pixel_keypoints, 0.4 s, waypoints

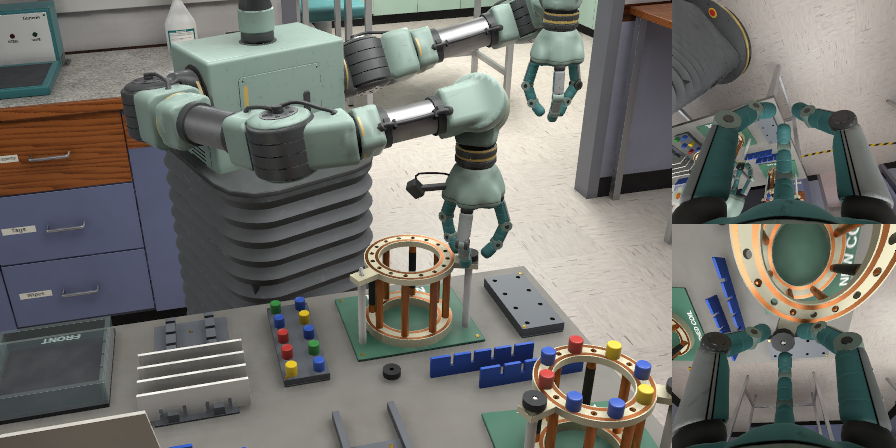R 209 42 1157, 3 89 46, 38 -44 81, 36, tips 0 -26 146, 23 12 146, -22 14 147. L 391 -207 1354, 3 89 46, 91 -22 35, 22, tips 0 19 147, 16 -10 146, -16 -9 147. Base. Camera 730, -3 -88 -47

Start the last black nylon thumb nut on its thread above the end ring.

R618428467613551465615522472t500500500i501501500m499499500 L719231500723326501702332499i500500500m501500500 B500500500
